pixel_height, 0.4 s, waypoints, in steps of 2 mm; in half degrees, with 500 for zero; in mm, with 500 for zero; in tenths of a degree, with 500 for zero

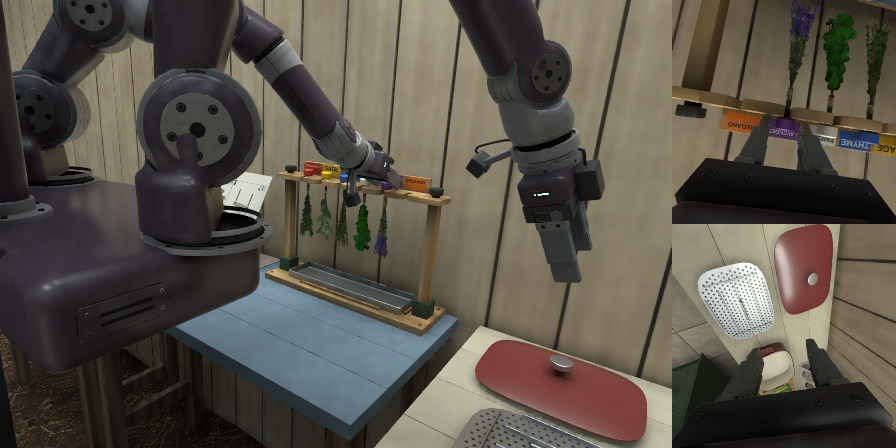R 296 157 483, 43 90 7, 56 -32 76, 60. L 120 147 933, 53 44 72, -80 0 60, 40. Base. Camera 1277, 1 26 96, 100 -5 0

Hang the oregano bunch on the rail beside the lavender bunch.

R571255560500500500500 L383179566 B500500500
